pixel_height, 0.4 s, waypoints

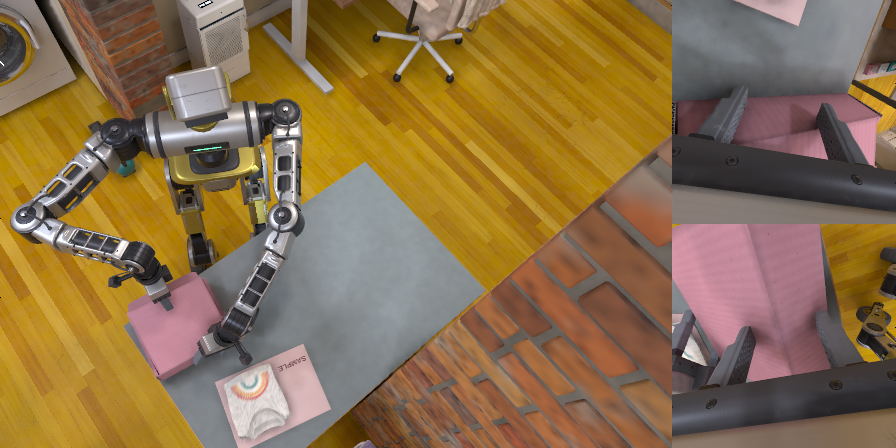R -351 1402 416, 10 98 -17, -50 19 84, 62. L -228 1502 279, -41 88 -25, -75 -48 -45, 71. Base. Camera 1546, 8 90 42, 100 -8 0

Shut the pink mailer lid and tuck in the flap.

R164298135499500500499 L209354044500499500500 B500500500
